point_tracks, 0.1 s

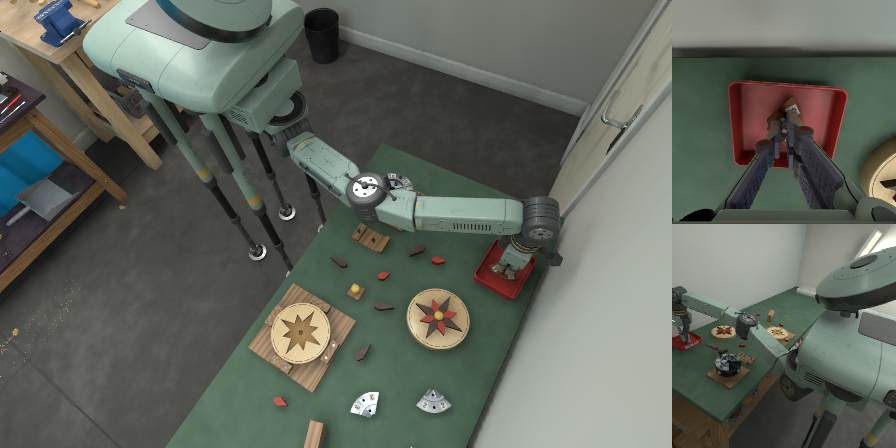R 433 107 988, 11 48 87, -54 76 -35, 6. Base. Camera 996, -11 -47 -87
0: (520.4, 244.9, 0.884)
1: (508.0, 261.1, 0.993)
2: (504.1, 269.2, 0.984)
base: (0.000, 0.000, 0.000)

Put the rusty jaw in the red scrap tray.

0: (519.9, 245.6, 0.887)
1: (507.2, 262.5, 0.995)
2: (504.1, 268.9, 0.988)
